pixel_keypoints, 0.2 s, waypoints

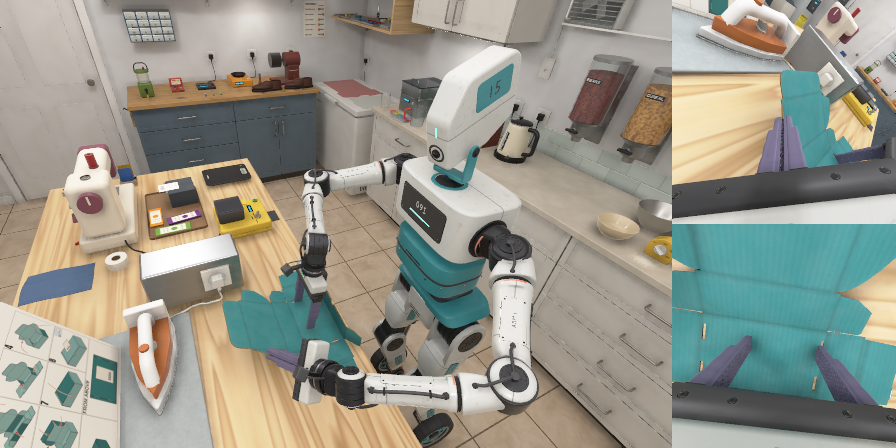R -98 269 1074, -18 83 53, -41 -56 73, 100. L -158 328 872, -73 0 68, 16 -97 18, 2. Base. Camera 874, 4 -80 -59

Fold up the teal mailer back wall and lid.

R473589508475656505461610510 L483711505449673494447681494 B500500500
